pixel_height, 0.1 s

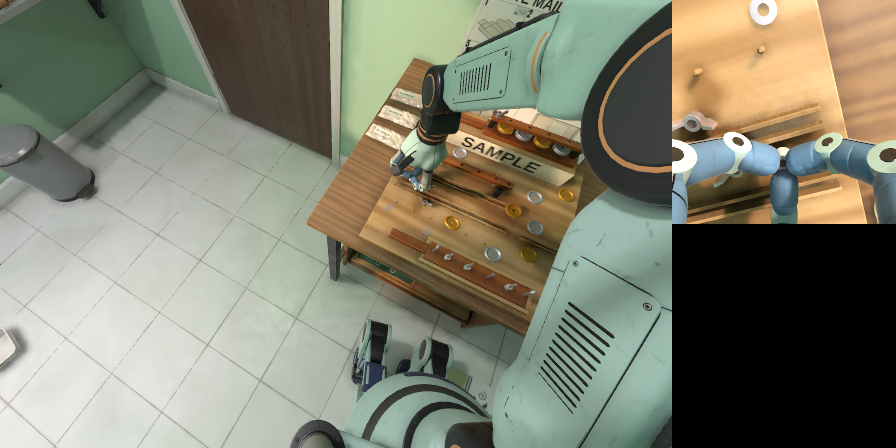R 186 565 377, 0 100 -1, -23 1 97, 6, tips 0 -12 132, 9 5 133, -10 6 133. Base. Camera 615, 0 91 41, 100 0 0

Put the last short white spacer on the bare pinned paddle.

R424190058500494500494t500503498i495497497m505497496 B500500500
